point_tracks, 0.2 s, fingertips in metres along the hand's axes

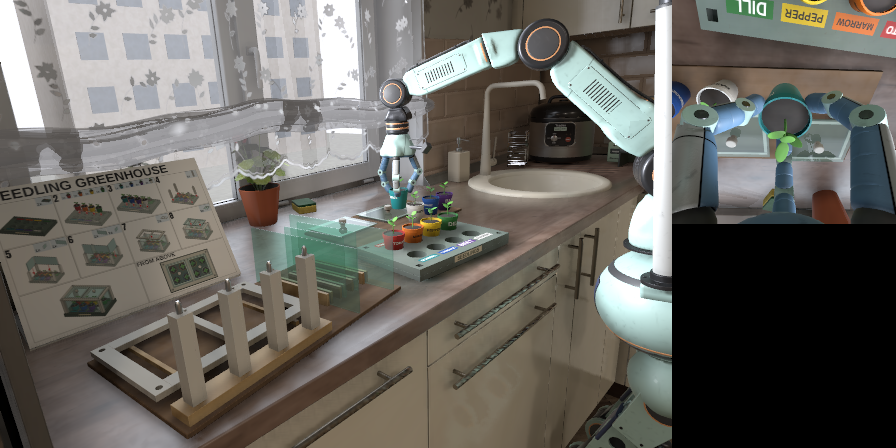R 171 -95 1231, 7 96 28, -96 14 -24, 45, tips 0 -29 146, 27 16 146, -27 16 146. Base. Camera 397, -7 -96 -28
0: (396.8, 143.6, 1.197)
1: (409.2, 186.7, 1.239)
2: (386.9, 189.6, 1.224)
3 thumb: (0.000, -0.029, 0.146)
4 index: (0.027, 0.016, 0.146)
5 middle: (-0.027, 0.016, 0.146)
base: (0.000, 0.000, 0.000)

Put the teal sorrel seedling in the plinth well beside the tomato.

0: (398.1, 131.8, 1.150)
1: (408.1, 177.1, 1.192)
2: (390.8, 179.6, 1.176)
3 thumb: (0.000, -0.020, 0.143)
4 index: (0.017, 0.010, 0.143)
5 middle: (-0.017, 0.010, 0.143)
